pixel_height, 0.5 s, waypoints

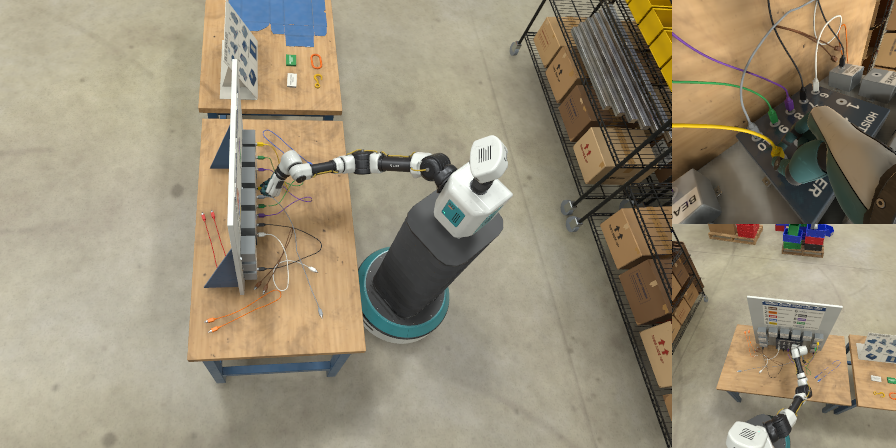R -106 1811 1083, -72 64 29, 9 49 -86, 2, tips 16 34 124, 17 57 126, 7 45 63, -11 43 56, -22 42 51. Base. Camera 1968, 11 88 45, 99 -12 0

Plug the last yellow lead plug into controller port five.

R262188155501500502498t502526488i505473486m500500500r500500499l500500500 B500500500
